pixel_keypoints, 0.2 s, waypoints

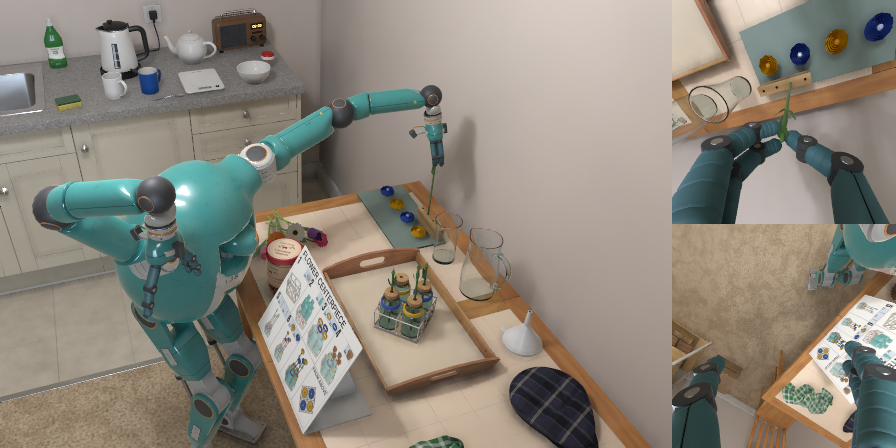R -342 134 1403, -2 80 59, 46 -52 72, 126, tips 0 -75 146, 12 74 147, -12 74 147. L 343 -212 2288, 16 85 50, 0 -51 86, 3, tips 0 9 144, 12 -12 143, -12 -10 147. Base. Camera 1454, 2 -80 -59

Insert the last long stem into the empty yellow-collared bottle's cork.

R328527500 L597348494600396492600399496t500496498i500507497m500500500
